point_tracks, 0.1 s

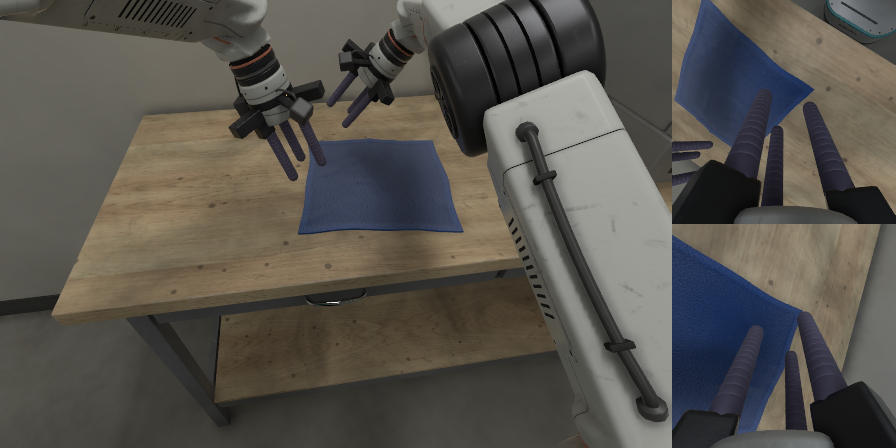R 16 -244 759, -56 46 69, -80 -53 -30, 49. L -54 -103 593, 34 68 65, -61 69 -39, 45. Camera 506, 0 -70 -72
0: (378.1, 68.2, 0.677)
1: (354.8, 120.2, 0.770)
2: (329.7, 100.5, 0.749)
10: (270.7, 97.6, 0.515)
11: (290.7, 174.1, 0.580)
12: (315.4, 150.5, 0.606)

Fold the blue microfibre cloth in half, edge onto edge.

0: (360.2, 80.0, 0.715)
1: (335.5, 125.2, 0.807)
2: (314.0, 105.1, 0.786)
10: (271.8, 118.2, 0.542)
11: (295.1, 188.3, 0.607)
12: (315.8, 163.6, 0.634)
